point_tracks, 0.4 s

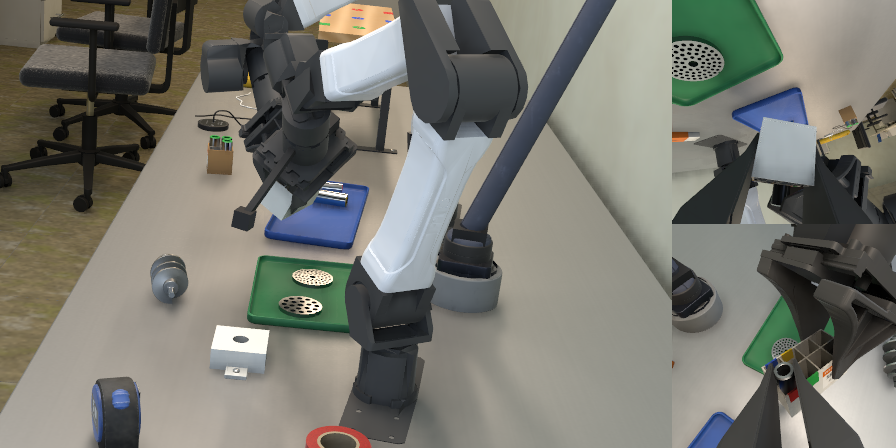R -34 -92 1462, 22 88 -42, -79 -10 -61, 17. L -71 -35 1431, -4 36 93, -75 -63 21, 41. Camera 565, 11 -94 -34
0: (291.2, 80.4, 1.513)
1: (320.3, 156.1, 1.473)
2: (298.1, 152.3, 1.451)
10: (280.3, 158.0, 1.319)
11: (263.6, 181.6, 1.437)
12: (298.2, 210.6, 1.424)

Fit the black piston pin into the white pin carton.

0: (290.5, 81.5, 1.514)
1: (324.6, 158.0, 1.479)
2: (292.2, 152.5, 1.446)
10: (280.3, 158.1, 1.319)
11: (264.4, 182.4, 1.437)
12: (297.5, 210.1, 1.424)
